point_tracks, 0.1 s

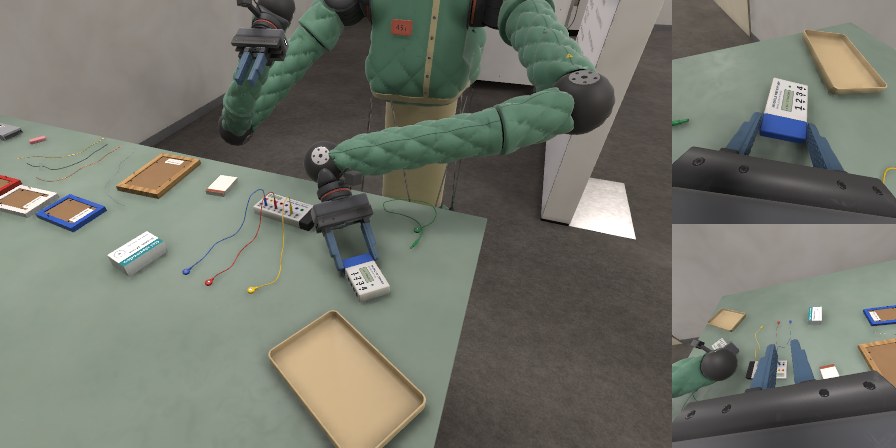R -190 -309 848, -25 90 -34, -95 -16 27, 20. L 40 67 766, 30 92 -24, -94 24 -25, 61. Camera 1352, -3 -78 -62
0: (263.1, 35.5, 0.889)
1: (253.7, 78.1, 0.843)
2: (237.0, 76.8, 0.853)
10: (336.9, 201.1, 0.795)
11: (335.9, 263.6, 0.756)
12: (374.9, 252.6, 0.776)

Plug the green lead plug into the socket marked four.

0: (263.0, 35.5, 0.889)
1: (253.6, 78.2, 0.843)
2: (236.9, 76.9, 0.853)
10: (336.8, 201.1, 0.795)
11: (339.7, 262.4, 0.758)
12: (371.1, 253.6, 0.774)
